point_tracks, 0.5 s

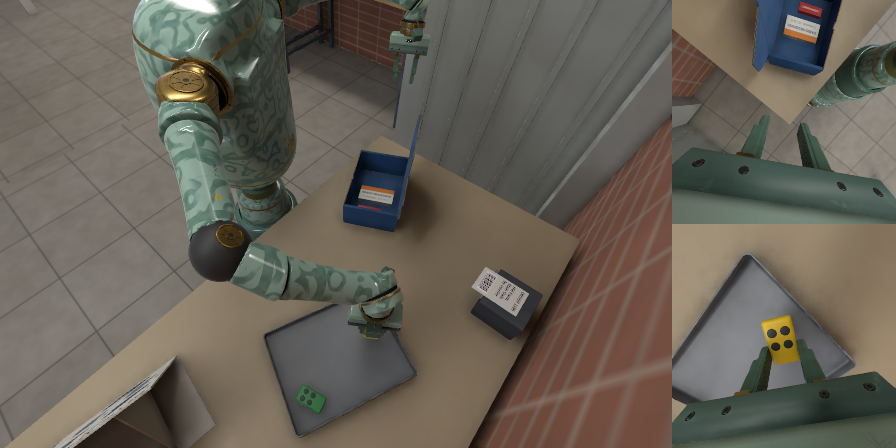R 85 249 776, 2 59 81, 99 10 -10, 36. L 208 -451 1015, -5 77 64, -97 -19 15, 39. Base. Camera 836, -2 -58 -81
0: (374.7, 309.0, 0.679)
1: (359.2, 326.6, 0.779)
2: (382.8, 329.8, 0.773)
10: (410.0, 33.1, 0.939)
11: (392.8, 76.0, 1.020)
12: (412.0, 78.3, 1.011)
base: (0.000, 0.000, 0.000)

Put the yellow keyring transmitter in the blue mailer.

0: (374.2, 240.9, 0.700)
1: (362.2, 266.4, 0.800)
2: (378.2, 268.7, 0.795)
10: (409.9, 33.1, 0.939)
11: (392.7, 76.0, 1.020)
12: (411.9, 78.3, 1.012)
